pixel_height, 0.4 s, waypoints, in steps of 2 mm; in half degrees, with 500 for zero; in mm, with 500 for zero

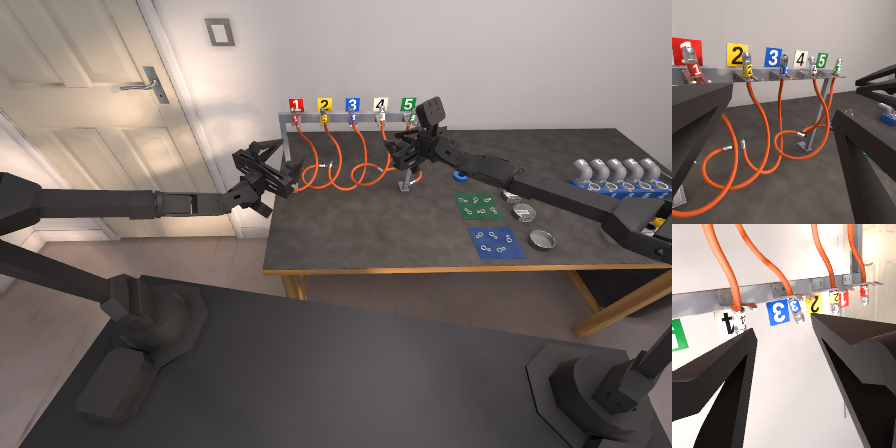R 142 387 622, -56 22 80, -80 12 -59, 37. L -102 368 542, 58 -4 81, 81 9 -58, 66. Camera 1504, 0 75 66, 100 0 0

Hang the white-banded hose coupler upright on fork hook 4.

R380118575530539514500 L290149568500500500500
